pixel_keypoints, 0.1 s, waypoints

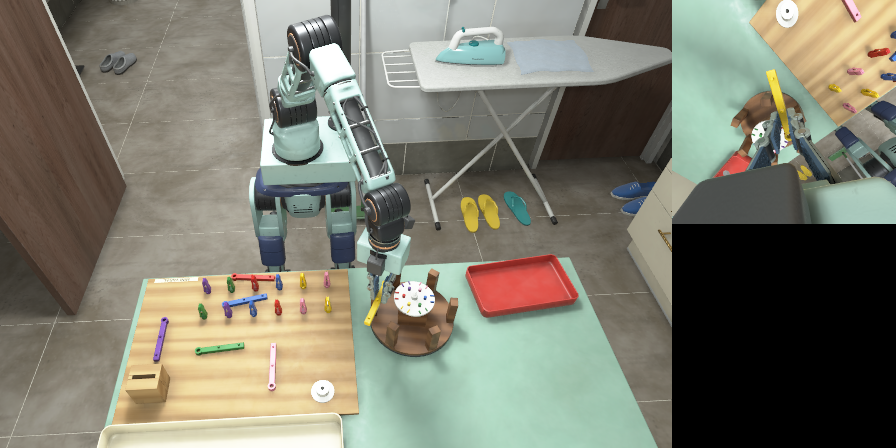R 99 154 1115, 2 68 73, -91 -30 30, 13. Base. Camera 1131, -2 -67 -74

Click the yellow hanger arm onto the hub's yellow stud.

R566555508567607509559601507 B500500500
